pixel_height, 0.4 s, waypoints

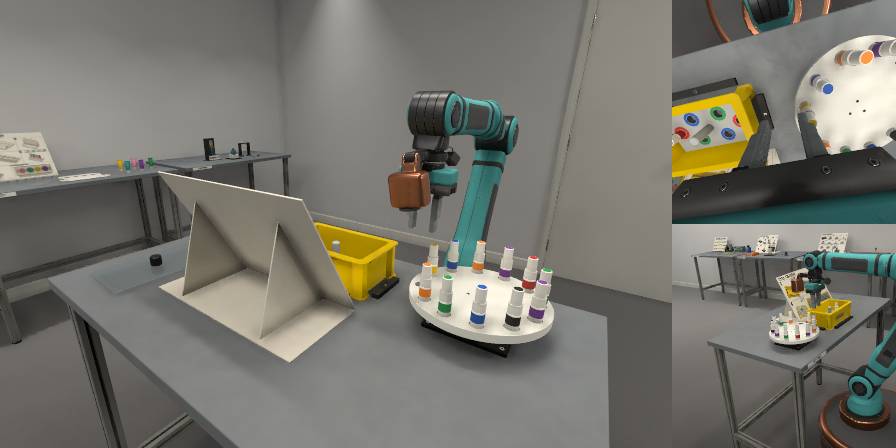R 185 226 690, -1 100 1, 80 1 -60, 36. Camera 386, 0 31 95, 100 0 0

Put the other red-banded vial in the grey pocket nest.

R507230173499500499500
